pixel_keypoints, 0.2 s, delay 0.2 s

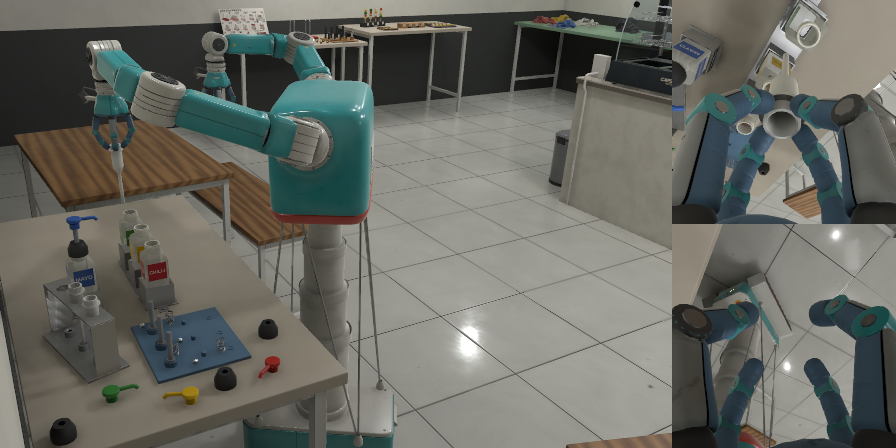R -390 -380 2220, -2 92 39, 96 -10 27, 49, tips 0 -31 123, 31 0 123, 0 31 123, -31 0 123. L -542 -197 1646, -2 92 39, -29 -37 88, 20, tips 0 15 123, 18 0 124, 0 -19 123, -17 0 123. Base. Camera 825, 2 -92 -39

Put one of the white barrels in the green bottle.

R380274500374329501392327499t500500500i500500500m500499500r501500500 L283319532288386527288391535t500489495i483499491m500516493r510499496 B500500500
